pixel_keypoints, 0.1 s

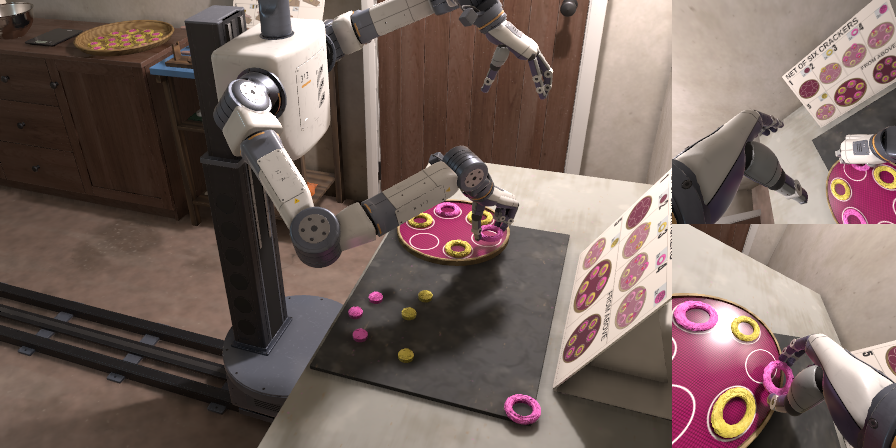R 340 12 1472, 6 84 54, 82 -35 46, 53, tips 15 13 124, 24 80 126, 6 80 125, -10 42 56, -22 41 51. L 369 -278 1378, 6 84 54, -92 -16 34, 96, tips 15 12 123, 21 -106 124, 4 -106 125, -13 -107 122, -28 -104 102. Base. Camera 894, -6 -84 -54

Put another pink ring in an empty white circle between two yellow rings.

R652432518641508520658494516t500512499i499495500m500493499r500500500l501499501 L681213500 B500500500
